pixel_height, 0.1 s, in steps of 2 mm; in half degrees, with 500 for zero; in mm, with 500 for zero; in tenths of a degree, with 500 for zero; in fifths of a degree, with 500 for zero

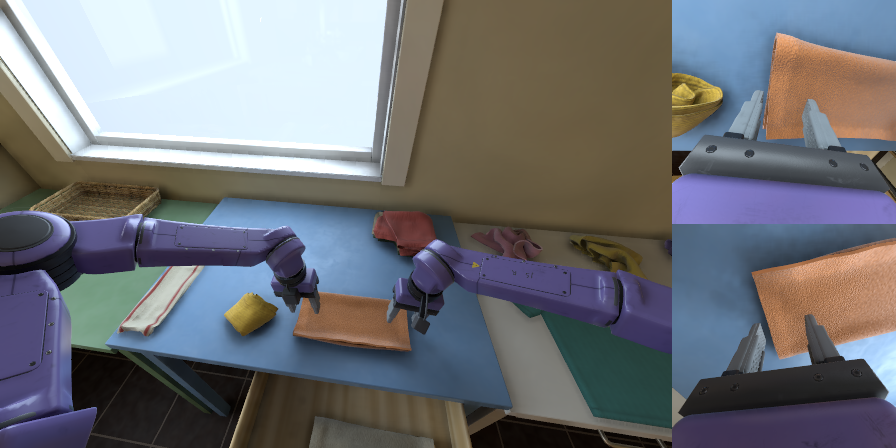R 163 574 306, -15 99 1, -98 -15 13, 52. L -79 574 338, 14 99 -3, 98 -15 -13, 52. Base. Head 9 41. Camera 1452, 0 66 75, 100 0 0

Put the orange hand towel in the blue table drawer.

R402317438500500500500 L304306437500500500500
